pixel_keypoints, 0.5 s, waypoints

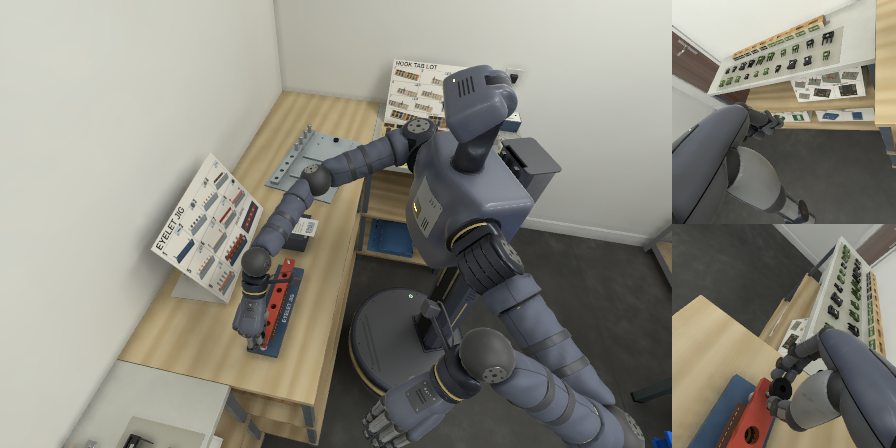R -202 301 908, -2 66 75, -15 74 -65, 19, tips 15 28 124, 24 60 125, 6 64 125, -10 43 56, -22 42 51. L 109 334 605, -2 65 76, 91 -31 29, 96, tips 15 12 123, 21 -106 124, 4 -106 125, -13 -107 122, -28 -104 102. Base. Camera 990, 2 -65 -76

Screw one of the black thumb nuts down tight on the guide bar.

R418636504426659498424672508t502518495i498490496m500491496r499499500l500500500 L571747501 B500500500
